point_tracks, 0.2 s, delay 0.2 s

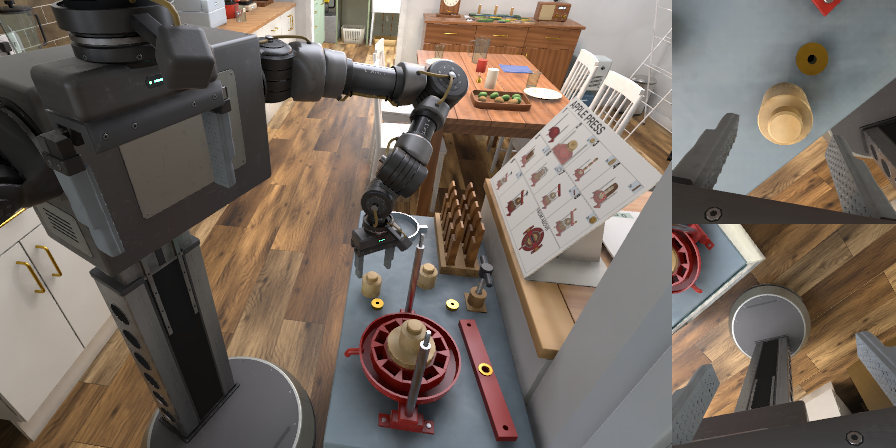R -141 -19 334, -1 80 60, -53 50 -68, 110. L 93 109 962, -2 80 59, -91 24 -35, 70. Base. Camera 1502, 1 -80 -60
0: (128.9, 52.7, 0.262)
1: (226.1, 170.1, 0.378)
2: (100.1, 240.6, 0.289)
10: (376.2, 228.4, 0.890)
11: (356.4, 271.9, 0.946)
12: (388.0, 261.8, 0.978)
base: (0.000, 0.000, 0.000)

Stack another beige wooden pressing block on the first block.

0: (127.9, 53.1, 0.262)
1: (225.4, 170.5, 0.378)
2: (99.1, 241.3, 0.289)
10: (375.8, 229.2, 0.891)
11: (356.1, 272.7, 0.947)
12: (387.7, 262.5, 0.978)
